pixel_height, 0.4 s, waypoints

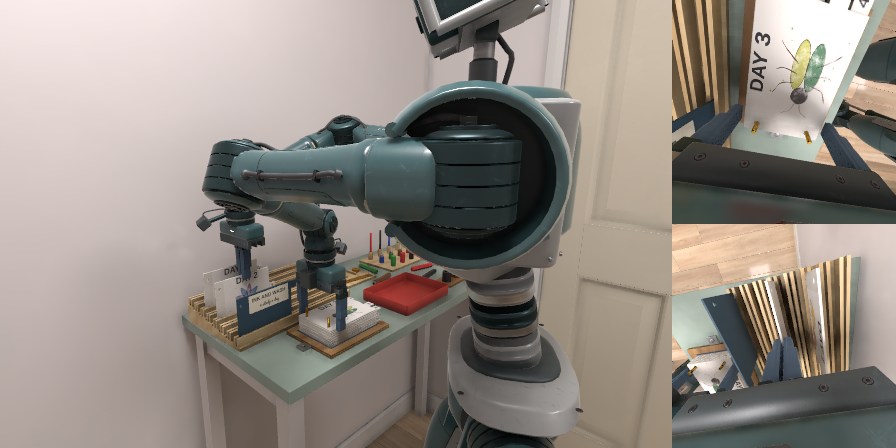R -217 322 885, 1 100 1, -74 0 68, 2. L -36 395 808, 0 100 0, 70 0 -71, 110. Base. Camera 452, 0 23 97, 100 1 0

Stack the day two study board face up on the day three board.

R246250184496500497498 L312285124519498521500 B500500500
